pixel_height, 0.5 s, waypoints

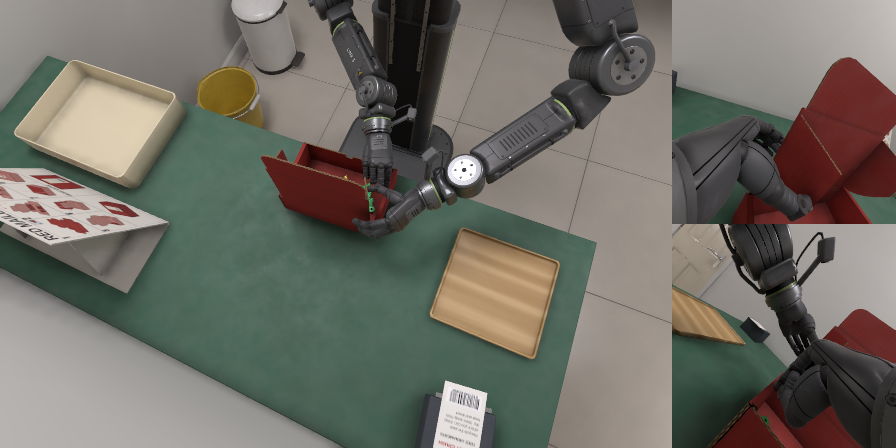R 33 788 381, 0 82 -57, 0 -57 -82, 0, tips 17 37 68, 14 40 105, 5 37 62, -9 34 56, -19 33 50. L -12 722 304, -87 38 32, 35 0 94, 63, tips 13 4 102, 18 -71 105, 3 -72 105, -11 -72 102, -23 -73 92. Base. Camera 869, -9 93 35, 100 9 0

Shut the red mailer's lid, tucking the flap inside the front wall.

R383188070502500501500t500500500i505477487m500500500r500500500l500500500 L373211146500500500491t499491502i500499500m500500500r500500500l500499500 B500500500
